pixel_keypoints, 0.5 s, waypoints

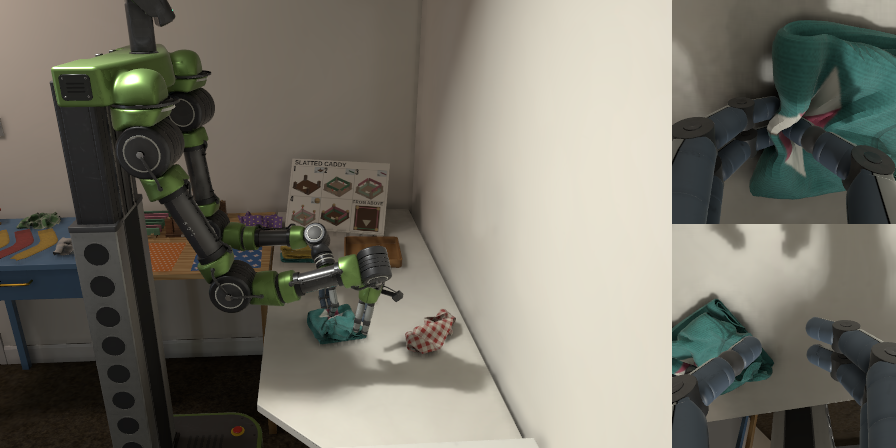R 71 262 1472, -15 87 46, -21 43 -88, 33, tips 0 -26 146, 12 25 147, -12 25 147. L -15 271 1693, 8 98 20, 36 16 -92, 0, tips 0 6 141, 12 -10 144, -12 -8 144. Base. Camera 914, 0 -92 -38

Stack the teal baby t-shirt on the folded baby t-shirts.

R534590500527638498524654502t500501500i500500500m500500500 L484508491498561455496565455t500482490i500518492m500516492 B500500500
